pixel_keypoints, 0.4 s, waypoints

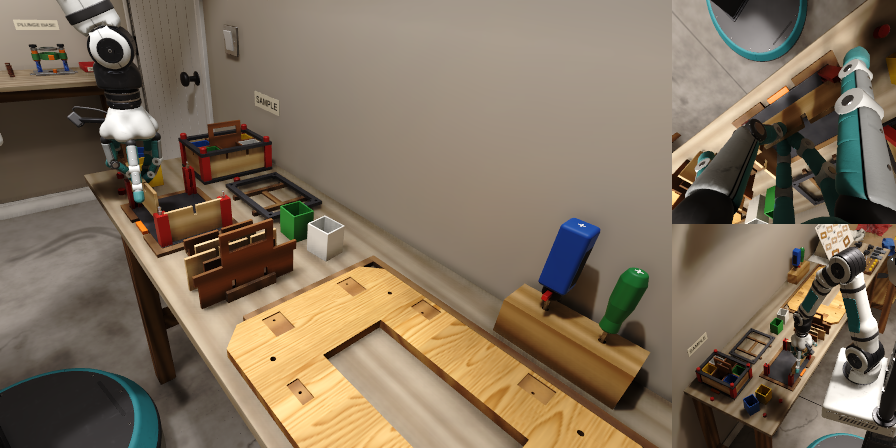R -412 -99 827, -6 85 52, 76 -29 58, 2, tips 0 -8 146, 98 -32 141, 6 7 146, -6 7 146, -99 -32 140. Base. Camera 484, 7 -86 -51

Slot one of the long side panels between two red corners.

R298376530300460520319453533t500528478i502500499m483478479r516478479l498500499 B500500500
